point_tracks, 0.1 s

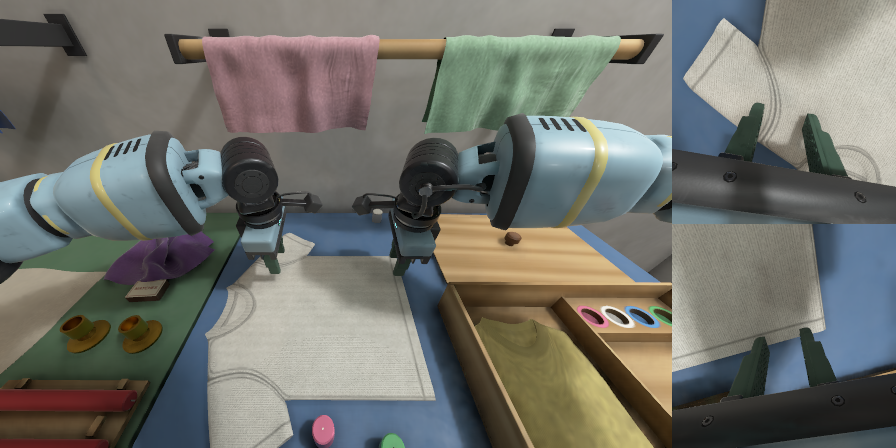R 123 75 450, -1 69 72, 1 -72 69, 32. L -121 70 459, 0 69 72, 0 72 -69, 40. Base. Head 0 38. Camera 380, 0 -79 -61
0: (411.7, 218.0, 0.363)
1: (398.9, 271.7, 0.432)
2: (394.2, 250.0, 0.468)
10: (262.4, 215.1, 0.373)
11: (273.1, 269.8, 0.439)
12: (278.4, 245.5, 0.480)
base: (0.000, 0.000, 0.000)
head: (0.001, 0.661)

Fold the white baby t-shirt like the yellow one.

0: (411.4, 217.2, 0.365)
1: (398.8, 271.0, 0.433)
2: (394.0, 249.5, 0.469)
10: (263.0, 213.8, 0.376)
11: (273.5, 268.4, 0.442)
12: (278.7, 244.5, 0.483)
head: (0.001, 0.663)
